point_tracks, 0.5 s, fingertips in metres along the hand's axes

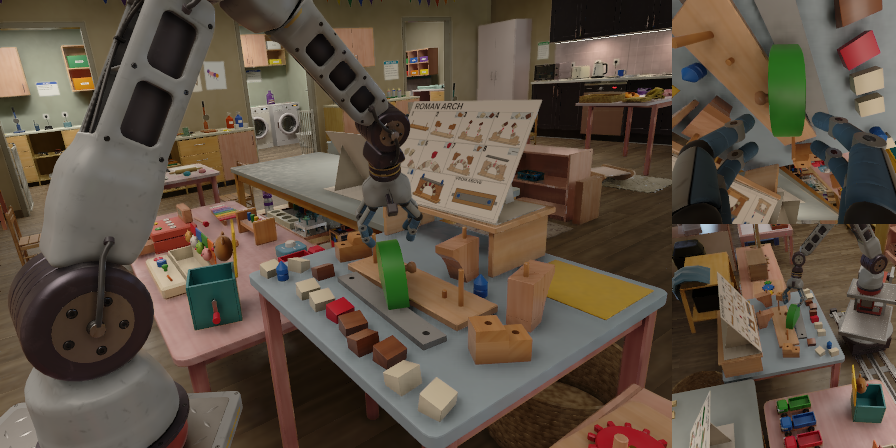R 112 18 920, 13 76 64, -99 15 1, 64, tips 18 -40 147, 18 40 147, -18 40 147, -18 -40 147. Base. Camera 472, -9 -95 -31
0: (385.0, 185.1, 0.844)
1: (407.8, 228.5, 0.920)
2: (368.5, 234.6, 0.921)
3 thumb: (0.018, -0.040, 0.147)
4 index: (0.018, 0.040, 0.147)
5 middle: (-0.018, 0.040, 0.147)
6 ring: (-0.018, -0.040, 0.147)
base: (0.000, 0.000, 0.000)

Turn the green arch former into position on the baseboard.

0: (385.1, 193.0, 0.848)
1: (405.8, 235.6, 0.924)
2: (370.2, 241.0, 0.926)
3 thumb: (0.018, -0.035, 0.147)
4 index: (0.018, 0.035, 0.147)
5 middle: (-0.018, 0.035, 0.147)
6 ring: (-0.018, -0.035, 0.147)
